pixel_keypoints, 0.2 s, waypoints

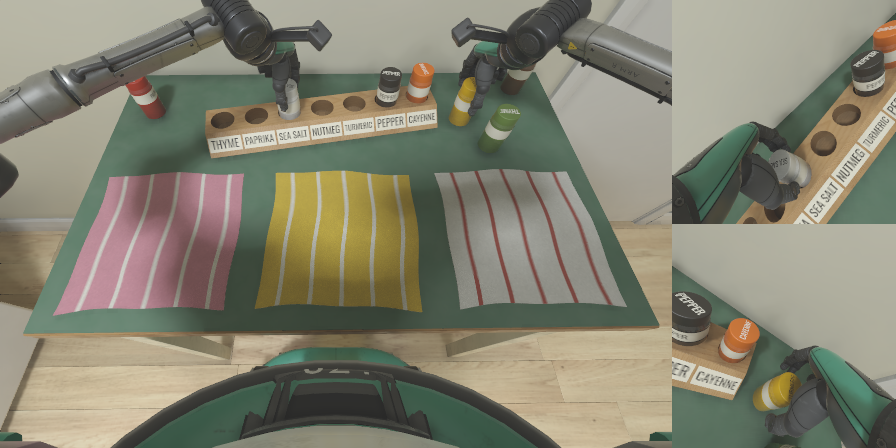R 268 -259 612, 0 47 88, 7 -88 46, 67, tips 15 7 124, 24 91 126, 7 87 125, -10 41 66, -22 39 60. L -95 -253 592, 0 46 89, -14 88 -46, 42, tips 15 -18 124, 24 -74 125, 7 -75 125, -10 -43 56, -22 -42 50. Base. Head 0 55. Camera 482, 0 -47 -88

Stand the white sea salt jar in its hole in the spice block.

R660215501635327502629287498t500505500i500497500m500495500r500500499l500500500 L440210499446325493455285505t500509500i500489500m500490500r500500503l500501503 B500500500 E500497
